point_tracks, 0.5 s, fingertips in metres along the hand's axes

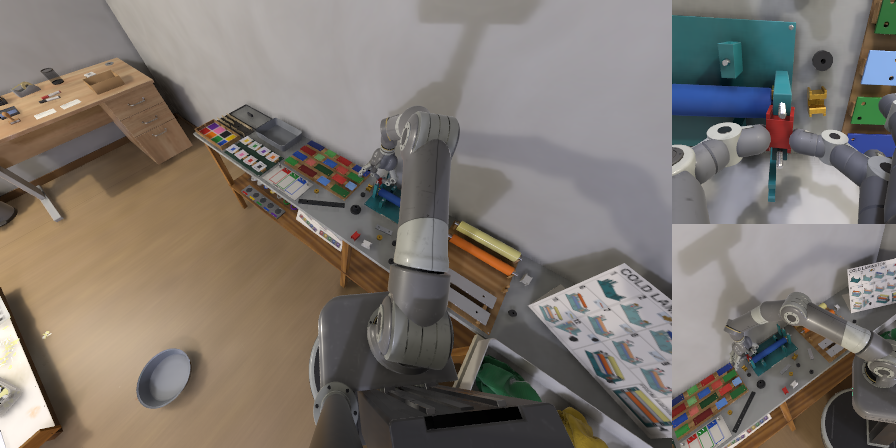R 211 -213 1077, 0 51 86, -78 -54 32, 16, tips 0 -24 160, 30 94 177, 0 15 160, -30 95 176. Base. Camera 896, 0 -54 -84
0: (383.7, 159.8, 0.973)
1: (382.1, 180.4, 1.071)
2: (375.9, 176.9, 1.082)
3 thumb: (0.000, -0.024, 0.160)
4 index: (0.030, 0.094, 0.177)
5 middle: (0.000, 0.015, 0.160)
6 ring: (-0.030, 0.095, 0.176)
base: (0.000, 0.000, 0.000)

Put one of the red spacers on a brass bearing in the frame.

0: (382.3, 165.6, 1.001)
1: (379.6, 184.5, 1.101)
2: (376.1, 182.4, 1.108)
3 thumb: (0.000, -0.016, 0.156)
5 middle: (0.000, 0.004, 0.154)
